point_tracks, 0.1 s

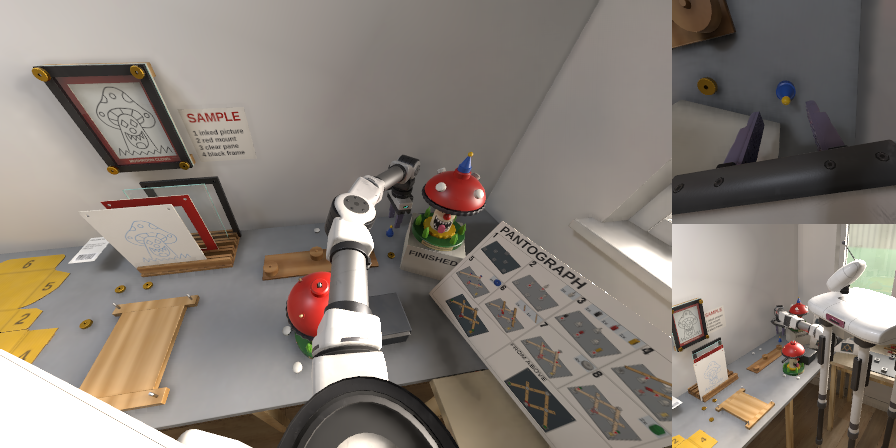R 225 -16 862, 0 74 68, -16 -67 73, 50. Base. Head 18 43. Camera 1416, 0 -74 -68
0: (399.5, 193.1, 0.781)
1: (396.7, 225.0, 0.837)
2: (390.2, 213.1, 0.888)
base: (0.000, 0.000, 0.000)
head: (0.313, 0.745)

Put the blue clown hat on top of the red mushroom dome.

0: (399.4, 193.6, 0.782)
1: (396.6, 225.4, 0.838)
2: (390.0, 213.4, 0.889)
